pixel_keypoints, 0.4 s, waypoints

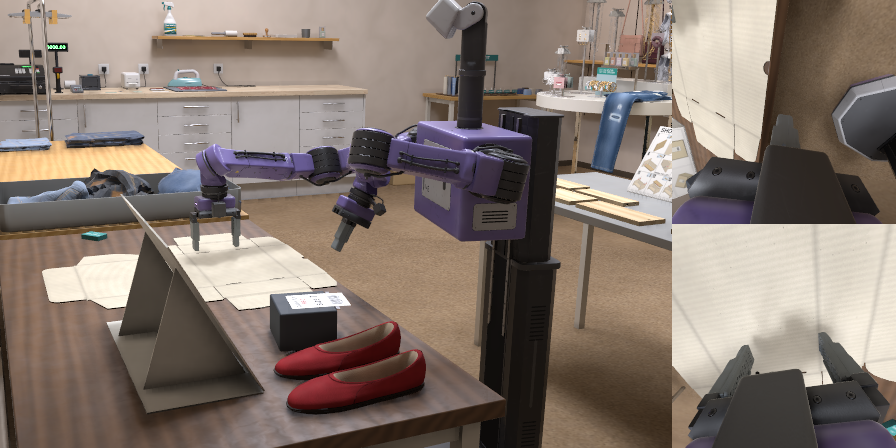R -307 49 2008, -1 97 24, -91 9 -40, 94. L 3 56 2026, -44 90 3, 80 38 46, 0. Base. Camera 1379, 2 -97 -24

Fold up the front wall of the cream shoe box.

R379474503401538502358545503 L521469500504534501496528499 B500500500
